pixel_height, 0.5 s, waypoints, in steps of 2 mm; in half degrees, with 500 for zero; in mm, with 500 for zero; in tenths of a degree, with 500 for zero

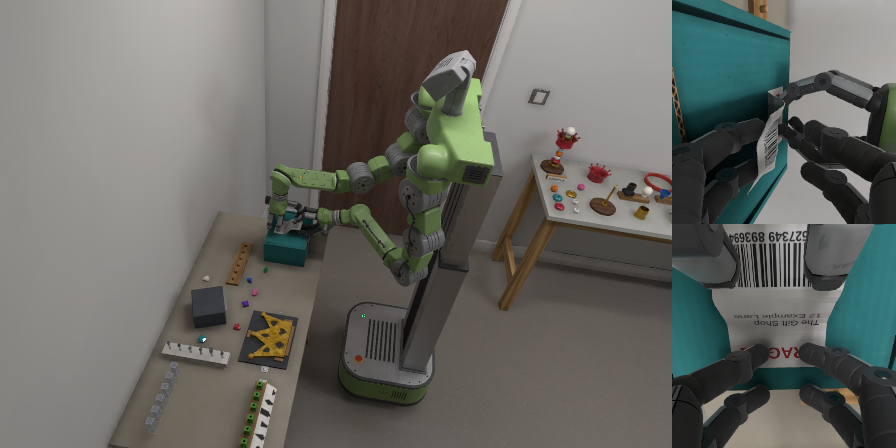R -118 1353 1388, -10 100 1, -13 0 -99, 21, tips 19 -18 146, 18 19 146, -18 20 147, -18 -20 147. L -25 1328 1378, -92 38 13, -37 -93 6, 27, tips 18 22 146, 18 -22 146, -18 -26 147, -18 22 146. Base. Camera 2294, 6 69 72, 100 -9 0

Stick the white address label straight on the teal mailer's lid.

R275224467501500501519t500491502i500508502m500501500r500500500 L297221483500499499499t500499500i500501500m500504500r500499500 B500499500
